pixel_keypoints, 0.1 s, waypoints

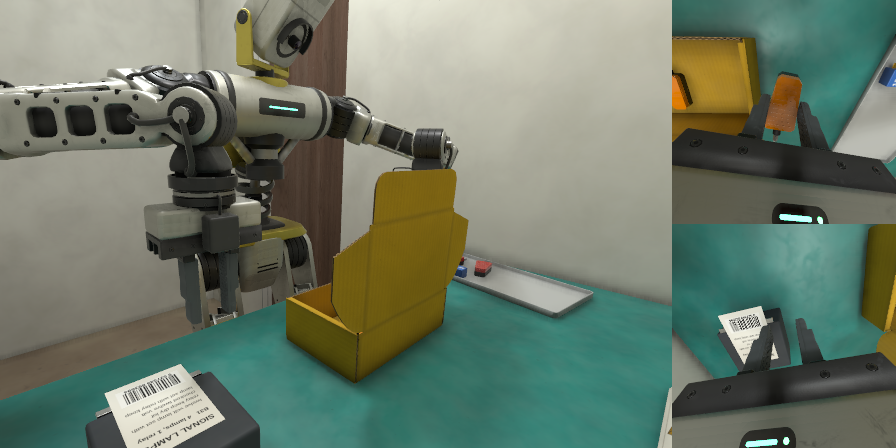R -144 95 402, -3 97 23, 72 -14 68, 30. L 181 44 738, -2 97 22, 84 -10 53, 35. Base. Camera 1129, 3 -98 -22

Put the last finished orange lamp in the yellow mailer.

R369468501354630499396611499 L553456387555545391542553389 B500500500
